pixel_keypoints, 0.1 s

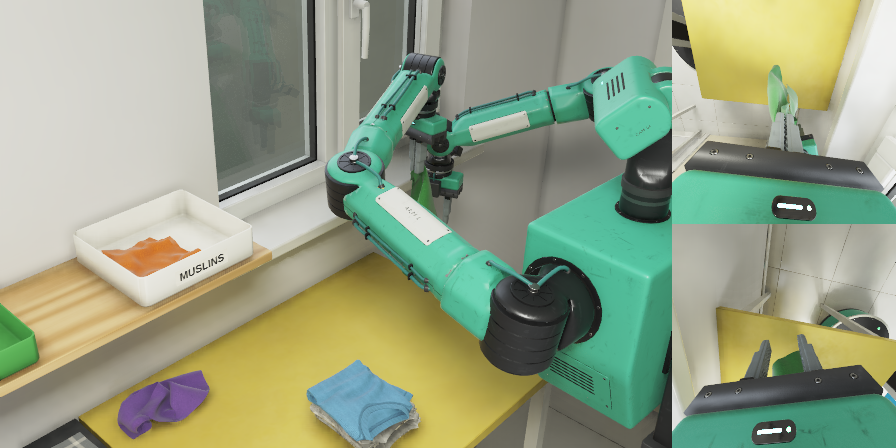R 237 -15 1989, 0 87 49, 92 19 -34, 40. L 173 -123 1772, -1 87 49, -67 -37 65, 2. Base. Camera 1907, 0 -87 -49

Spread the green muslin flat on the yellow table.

R600422500 L582332500576409498581413501 B500500500
